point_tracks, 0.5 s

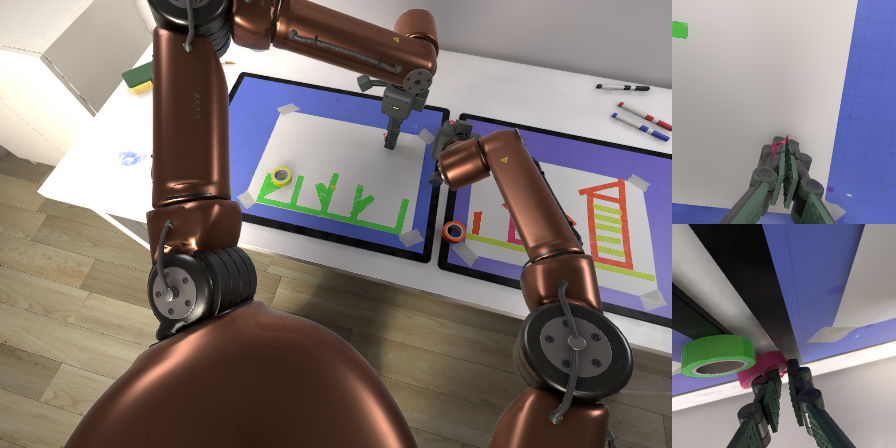R 293 -243 828, 22 -51 83, -97 -23 12, 10. L 137 -206 810, 0 44 90, 40 -83 40, 1. Camera 1413, 0 -43 -90
0: (454.4, 141.3, 0.728)
1: (456.6, 128.3, 0.826)
2: (444.6, 125.9, 0.830)
10: (398.9, 102.8, 0.702)
11: (391.7, 136.8, 0.814)
12: (388.8, 143.0, 0.806)

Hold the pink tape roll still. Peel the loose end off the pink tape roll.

0: (454.4, 141.4, 0.728)
1: (454.6, 127.9, 0.827)
2: (446.6, 126.3, 0.829)
10: (400.2, 104.1, 0.706)
11: (392.9, 137.9, 0.818)
12: (390.3, 143.7, 0.810)
